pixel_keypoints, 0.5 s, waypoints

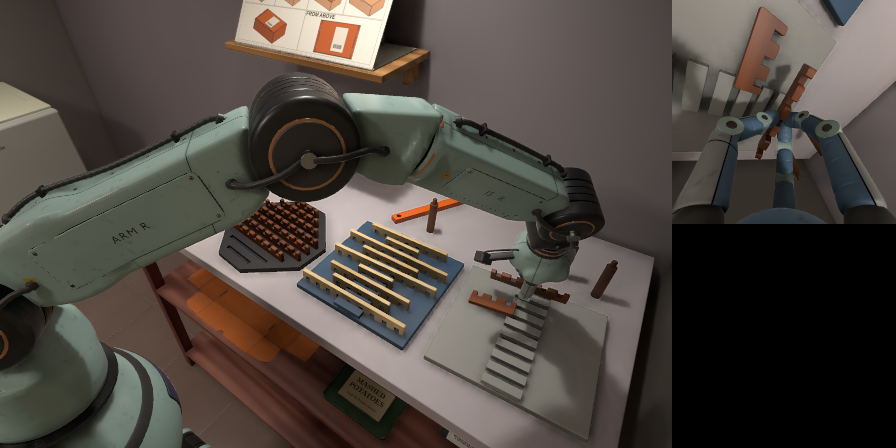R 351 101 706, 24 49 84, 50 -80 33, 3, tips 0 -14 146, 7 4 146, -5 4 147. Camera 1455, -3 -78 -63

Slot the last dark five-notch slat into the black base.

R619504546614563534618553532t500510495i488493493m512492492
